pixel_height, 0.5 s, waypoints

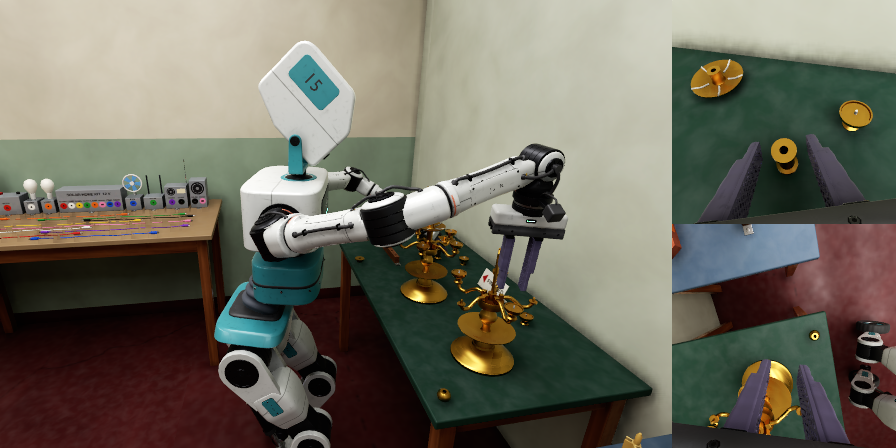R 378 385 721, 1 100 8, -99 -1 17, 32. L 479 688 1605, 58 71 39, 56 0 -83, 54. Base. Camera 741, 1 34 94, 100 -2 0

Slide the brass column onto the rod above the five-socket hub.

R511281356 L438247054500500500446 B500500500
